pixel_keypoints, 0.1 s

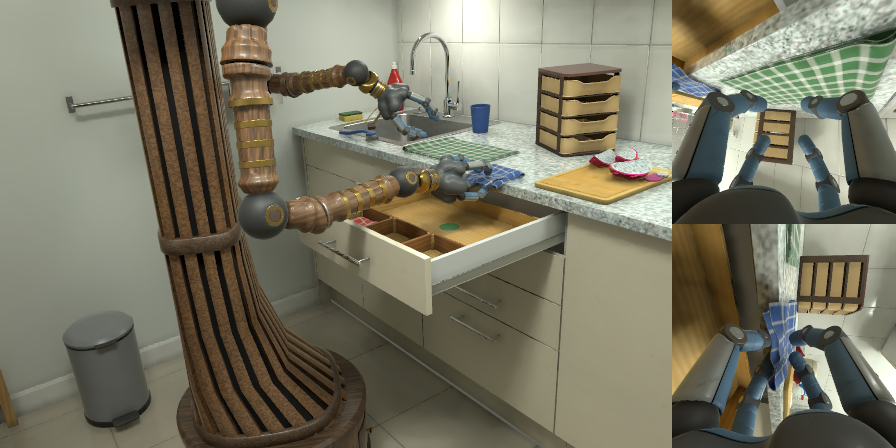R 411 -133 1646, 85 -9 53, 42 -50 -76, 30, tips 0 -25 178, 24 0 178, 0 24 178, -23 0 178. L 295 -326 1899, 82 55 16, -41 37 83, 72, tips 0 46 179, 46 0 179, 0 -46 179, -46 0 179. Base. Camera 1413, -8 -93 -35

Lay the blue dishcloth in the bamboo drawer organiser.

R612431499641431493645424506t500518490i474500485m500474485r526500485 L559318500580362502597338498t500500500i500500500m500500500r500500500
